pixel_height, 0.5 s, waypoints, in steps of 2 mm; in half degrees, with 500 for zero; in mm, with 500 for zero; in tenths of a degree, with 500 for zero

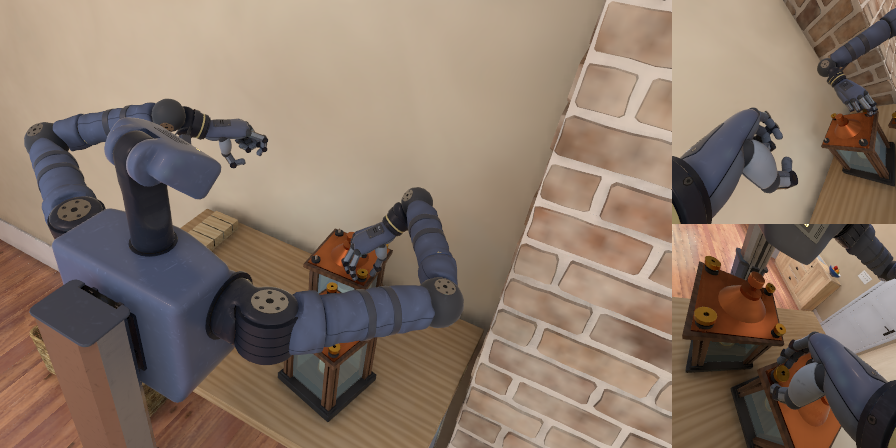R 134 921 1014, -5 100 -1, -97 -5 -23, 33, tips 15 23 124, 23 70 126, 6 71 125, -10 40 66, -22 39 60. L -151 712 1167, 46 88 11, -85 47 -22, 18, tips 17 -24 106, 17 -70 108, 6 -44 74, -10 -40 66, -21 -39 60. Base. Camera 1994, 4 61 79, 100 -7 0

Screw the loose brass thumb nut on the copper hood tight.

R362271536500510500474t500508500i500493500m500493500r500500500l500500500 L252159641500500500499t500501500i500500500m500500500r500500500l501500499
